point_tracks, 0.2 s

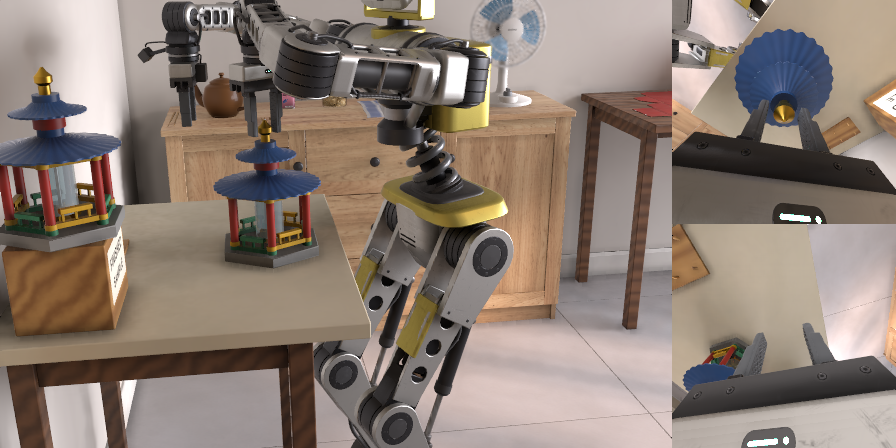R -312 -225 1720, 3 94 33, -2 -33 95, 52. L -132 -177 1495, 2 95 32, -76 23 -60, 42. Base. Camera 1358, -2 -94 -33
0: (183.0, 59.8, 1.680)
1: (185.3, 120.4, 1.686)
2: (190.6, 113.6, 1.753)
10: (260.0, 61.2, 1.456)
11: (249.7, 129.5, 1.476)
12: (277.0, 124.3, 1.514)
base: (0.000, 0.000, 0.000)

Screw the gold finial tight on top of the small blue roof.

0: (183.0, 59.7, 1.680)
1: (185.2, 120.3, 1.686)
2: (190.5, 113.5, 1.753)
10: (259.9, 60.1, 1.455)
11: (249.6, 128.4, 1.476)
12: (276.9, 123.3, 1.513)
